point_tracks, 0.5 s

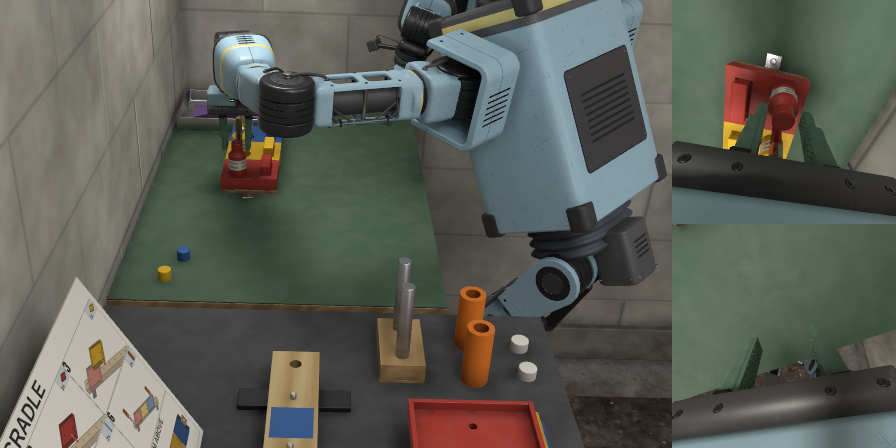R 118 -242 1921, -29 81 51, 15 -49 86, 54. L -211 -171 1852, -3 87 50, -100 -3 -2, 38. Base. Camera 898, 3 -86 -50
0: (406.4, 63.8, 1.859)
1: (386.8, 119.7, 1.889)
2: (390.1, 106.7, 1.953)
10: (234.0, 88.9, 1.792)
11: (221.9, 142.0, 1.851)
12: (249.1, 142.7, 1.852)
base: (0.000, 0.000, 0.000)

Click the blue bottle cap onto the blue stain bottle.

0: (406.4, 63.9, 1.859)
1: (386.9, 119.8, 1.889)
2: (390.1, 106.7, 1.953)
10: (233.6, 74.8, 1.776)
11: (220.7, 128.8, 1.836)
12: (249.6, 129.6, 1.837)
